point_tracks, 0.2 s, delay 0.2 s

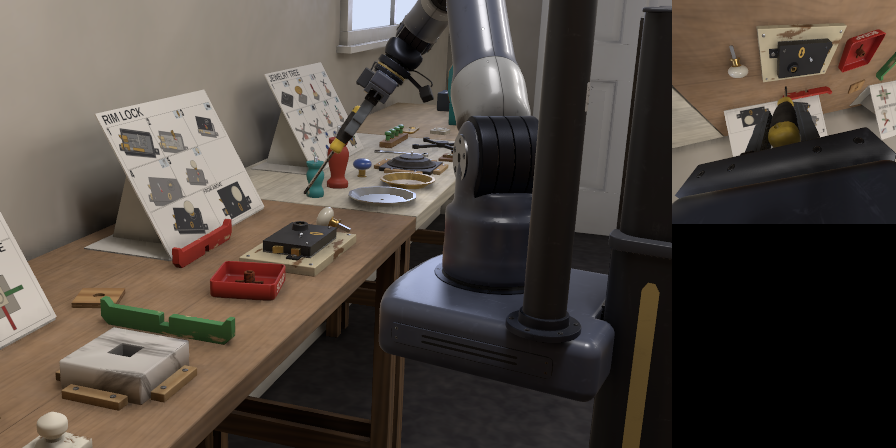R 31 -188 1677, -57 81 13, -1 15 -99, 33. Base. Camera 1266, 2 -96 -27
0: (386.1, 76.4, 1.661)
1: (350.7, 126.9, 1.703)
2: (350.8, 127.9, 1.650)
base: (0.000, 0.000, 0.000)

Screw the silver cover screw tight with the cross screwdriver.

0: (356.6, 60.7, 1.608)
1: (330.1, 118.9, 1.634)
2: (336.6, 121.9, 1.620)
